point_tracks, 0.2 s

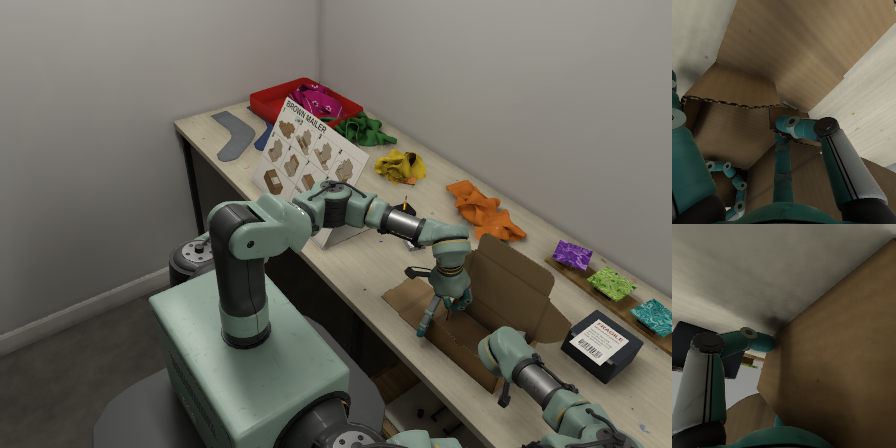R 416 313 1166, 42 31 85, -62 -59 52, 14, tips 0 -20 131, 8 8 130, -11 8 130. L 275 200 1253, 14 69 72, -28 -67 69, 69, tips 0 -2 140, 96 -55 128, -12 -9 146. Base. Camera 984, 3 -77 -63
0: (511.0, 356.2, 1.063)
1: (523.7, 366.0, 1.157)
2: (511.9, 355.2, 1.174)
3: (0.000, -0.020, 0.131)
4: (0.008, 0.008, 0.130)
5: (-0.011, 0.008, 0.130)
10: (448.3, 274.5, 1.167)
11: (439.6, 290.7, 1.284)
12: (455.4, 319.0, 1.222)
13: (0.000, -0.002, 0.140)
14: (0.096, -0.055, 0.128)
15: (-0.012, -0.009, 0.146)
base: (0.000, 0.000, 0.000)

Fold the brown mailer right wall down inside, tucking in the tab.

0: (511.4, 352.5, 1.058)
1: (524.5, 362.4, 1.152)
2: (512.7, 351.8, 1.169)
3: (0.000, -0.018, 0.132)
4: (0.008, 0.007, 0.130)
5: (-0.012, 0.008, 0.130)
10: (447.5, 276.6, 1.171)
11: (438.9, 292.4, 1.288)
12: (454.3, 320.3, 1.228)
13: (0.000, -0.015, 0.129)
14: (0.092, -0.053, 0.132)
15: (0.000, 0.004, 0.138)
